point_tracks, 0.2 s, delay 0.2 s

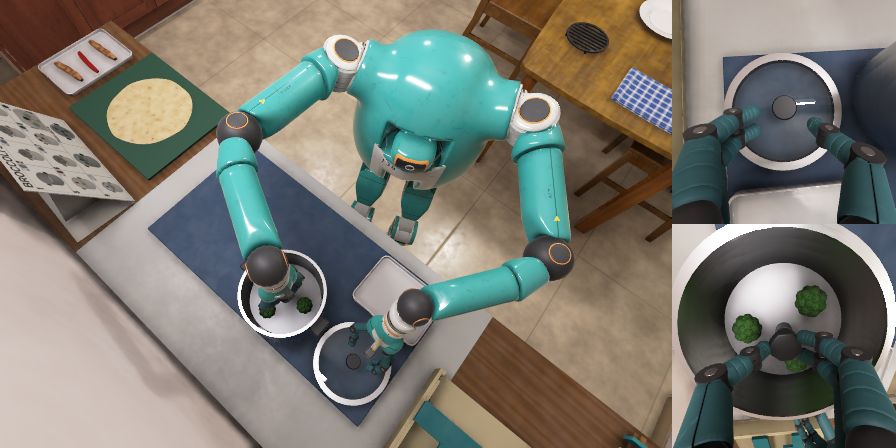R -124 161 854, -2 38 93, 67 -68 29, 27, tips 0 -22 145, 12 22 146, -12 22 146. L 66 313 887, -39 63 67, -67 -69 26, 51, tips 0 34 145, 12 -33 147, -12 -33 147. Base. Camera 1028, 4 -40 -92
0: (275.1, 280.2, 0.743)
1: (274.8, 299.6, 0.847)
2: (289.2, 284.9, 0.861)
3: (0.000, -0.022, 0.145)
4: (0.012, 0.022, 0.146)
5: (-0.012, 0.022, 0.146)
10: (386.2, 330.9, 0.807)
11: (352.1, 341.0, 0.896)
12: (372.3, 363.8, 0.878)
13: (0.000, 0.034, 0.145)
14: (0.012, -0.033, 0.147)
15: (-0.012, -0.033, 0.147)
base: (0.000, 0.000, 0.000)

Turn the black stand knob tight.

0: (274.9, 277.7, 0.746)
1: (275.2, 290.9, 0.856)
2: (288.6, 292.7, 0.855)
3: (0.000, 0.001, 0.134)
4: (0.012, 0.003, 0.139)
5: (-0.012, 0.003, 0.140)
10: (386.2, 330.9, 0.807)
11: (352.1, 341.0, 0.896)
12: (372.3, 363.9, 0.878)
13: (0.000, 0.035, 0.145)
14: (0.012, -0.034, 0.147)
15: (-0.012, -0.034, 0.147)
